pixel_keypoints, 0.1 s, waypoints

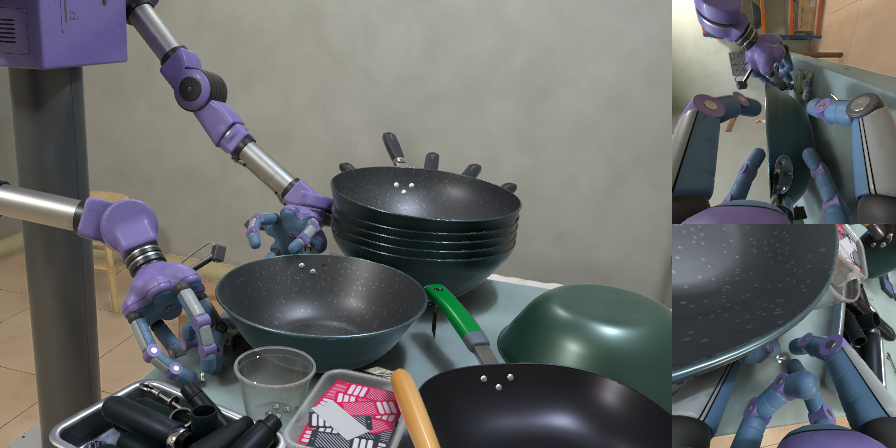R -204 218 984, 51 80 -32, -70 17 -69, 20, tips 0 -20 179, 23 0 179, 0 20 179, 26 0 113. L -115 74 1254, -25 40 -88, -70 56 45, 87, tips 0 54 179, 53 0 178, 0 -53 178, -53 0 178. Camera 521, 5 -96 -29

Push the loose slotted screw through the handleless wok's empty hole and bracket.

R331614500373708498355718503t500504501i500500500m500497500r500500501 L459517500421579501459532499t500500499i500500500m500500500r500500500
